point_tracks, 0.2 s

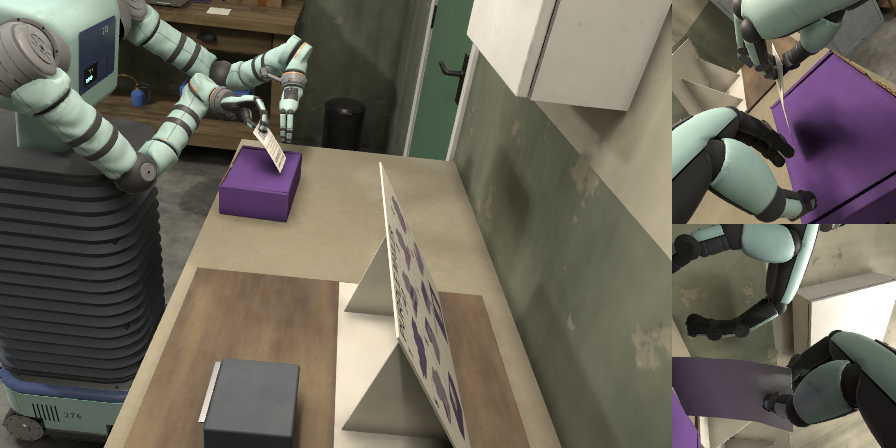R -172 -218 1244, 42 86 -28, 78 -50 -38, 0, tips 14 35 104, 18 42 105, 3 43 104. L -125 -220 1335, -10 88 47, -6 -48 88, 35, tips 13 -15 105, 17 -63 105, 4 -64 106. Base. Camera 657, 10 -84 -53
0: (240.7, 87.2, 1.277)
1: (257.1, 131.0, 1.247)
2: (263.4, 126.0, 1.240)
3: (0.014, 0.035, 0.104)
4: (0.018, 0.042, 0.105)
5: (0.003, 0.043, 0.104)
10: (287.3, 85.5, 1.279)
11: (284.7, 130.2, 1.359)
12: (284.3, 137.6, 1.311)
13: (0.013, -0.015, 0.105)
14: (0.017, -0.063, 0.105)
15: (0.004, -0.064, 0.106)
base: (0.000, 0.000, 0.000)

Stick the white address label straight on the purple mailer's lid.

0: (243.8, 89.8, 1.279)
1: (259.9, 133.4, 1.248)
2: (266.2, 128.5, 1.241)
3: (0.017, 0.053, 0.095)
4: (0.017, 0.030, 0.099)
5: (0.004, 0.037, 0.102)
10: (287.3, 85.5, 1.279)
11: (284.7, 130.2, 1.359)
12: (284.3, 137.7, 1.311)
13: (0.013, -0.015, 0.104)
